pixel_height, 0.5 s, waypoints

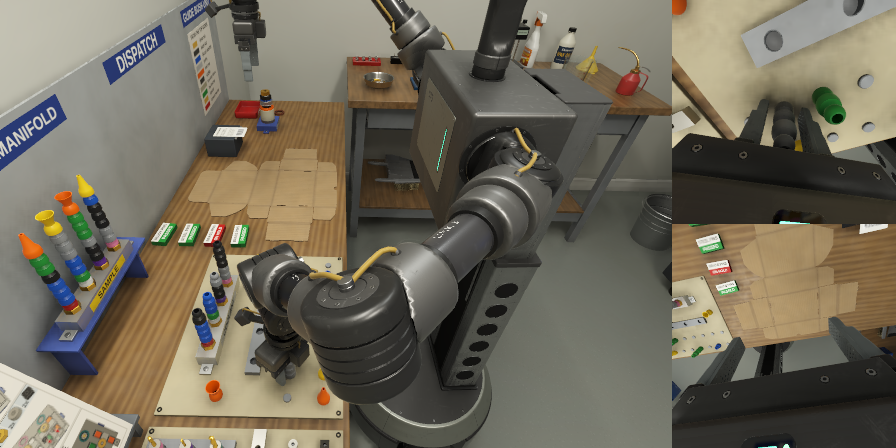R -215 331 1015, 0 100 0, -4 0 100, 110. L -79 710 381, 0 100 0, 58 0 81, 39. Base. Camera 726, 1 65 76, 100 -2 0

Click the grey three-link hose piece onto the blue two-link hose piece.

R251067395 L288369014500500500479 B500500500
